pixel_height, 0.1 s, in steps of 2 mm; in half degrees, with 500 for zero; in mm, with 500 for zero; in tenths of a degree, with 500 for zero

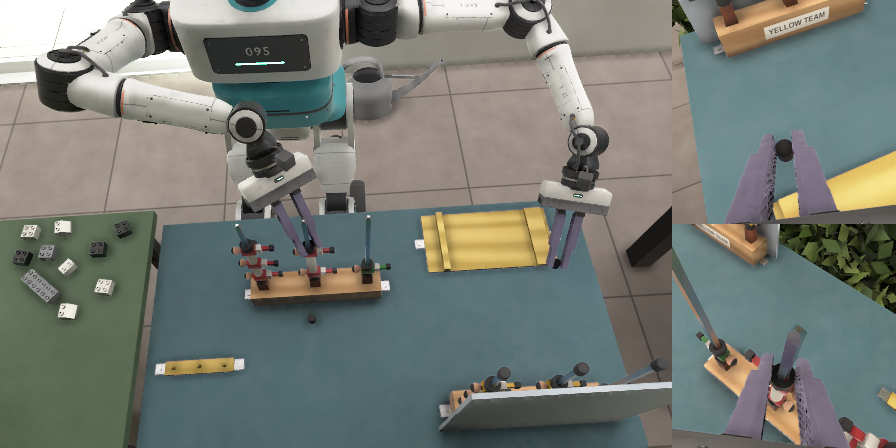R -91 893 437, 34 78 -52, -84 0 -55, 22. L 430 1048 463, -14 71 -69, -98 1 21, 17. Base. Camera 1835, -4 88 47, 100 4 0

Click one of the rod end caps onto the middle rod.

R308245469501500500478 L554258396500500501483 B500500500
